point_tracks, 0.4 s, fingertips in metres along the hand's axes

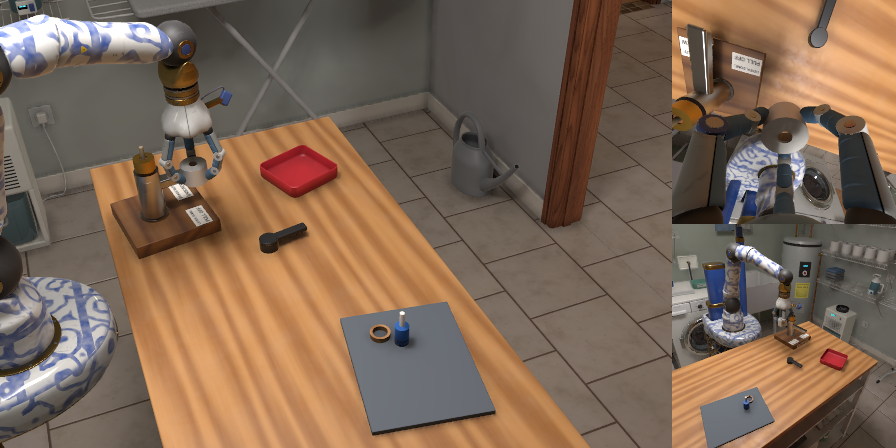R -261 -100 1481, 3 80 60, 26 58 -77, 41, tips 0 -27 145, 24 15 146, -26 16 146. Base. Camera 1847, -3 -80 -60
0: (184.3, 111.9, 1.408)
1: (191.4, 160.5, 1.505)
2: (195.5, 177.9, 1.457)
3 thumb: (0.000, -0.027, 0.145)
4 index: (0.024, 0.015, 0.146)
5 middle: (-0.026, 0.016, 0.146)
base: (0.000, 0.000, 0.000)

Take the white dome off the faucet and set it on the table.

0: (204.2, 160.8, 1.444)
1: (212.8, 207.3, 1.535)
2: (211.8, 221.7, 1.498)
3 thumb: (0.000, 0.005, 0.127)
4 index: (-0.015, -0.009, 0.115)
5 middle: (0.014, -0.008, 0.117)
